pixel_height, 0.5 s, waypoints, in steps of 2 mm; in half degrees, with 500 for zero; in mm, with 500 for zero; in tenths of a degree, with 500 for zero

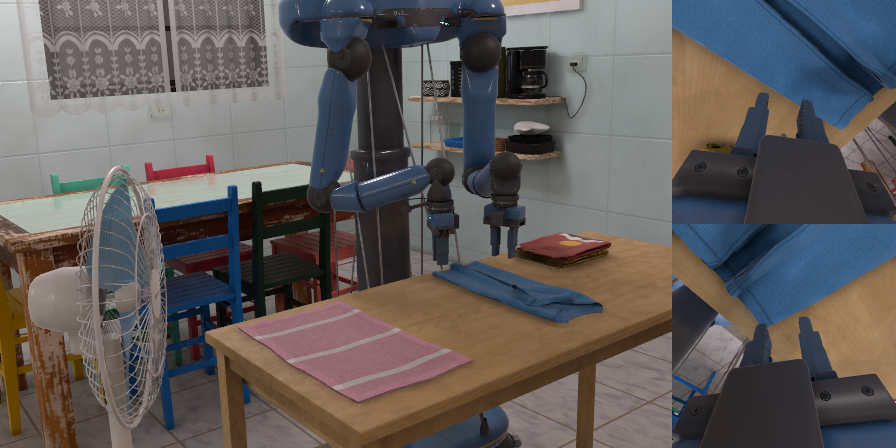R 248 509 1804, 0 100 0, 10 0 -99, 32. L 412 502 1811, -1 100 0, -80 -1 59, 33. Base. Camera 1348, -1 22 98, 100 4 0

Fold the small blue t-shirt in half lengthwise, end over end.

R440258415500463500500 L484250416499535499500 B500500500
